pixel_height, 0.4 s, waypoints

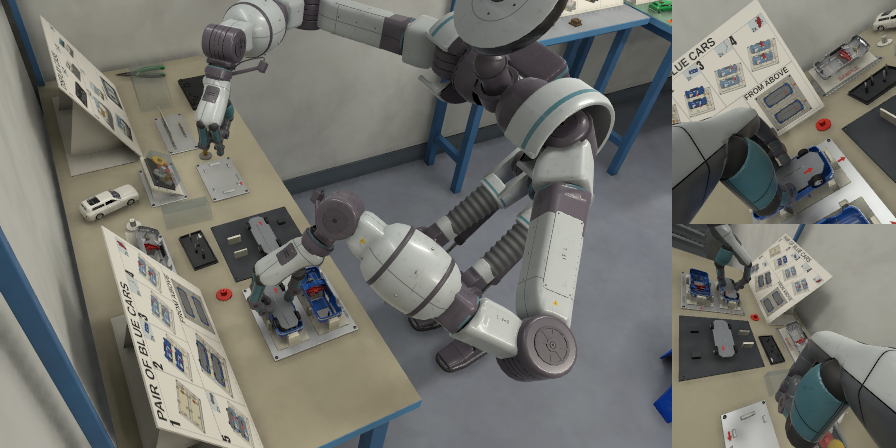R -247 853 1123, 0 100 0, -32 0 -95, 0, tips 30 55 100, 26 60 154, 8 55 93. L -72 934 723, -2 100 0, 90 2 43, 27, tips 21 -34 152, 29 -80 153, 6 -83 154. Base. Camera 998, 4 70 71, 100 -5 0

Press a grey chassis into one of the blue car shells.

R217148143500500500500t501500501i500499501m500500500 L277301051500500499485t501493499i500503499m500503500 B500500500
